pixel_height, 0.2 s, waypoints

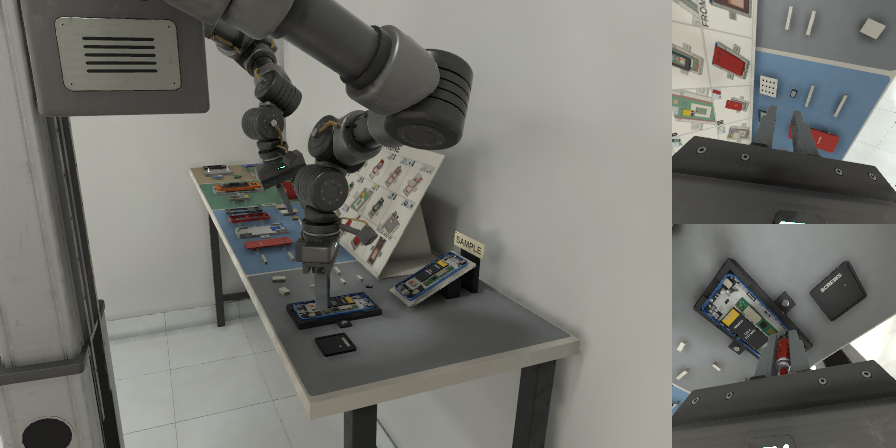R -25 390 818, 0 100 0, -15 0 -99, 15. L -96 298 1141, 32 94 15, -90 35 -26, 22. Base. Camera 430, 0 29 96, 100 0 0

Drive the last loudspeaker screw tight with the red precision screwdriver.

R322301038500566500486 L295205133 B500500500
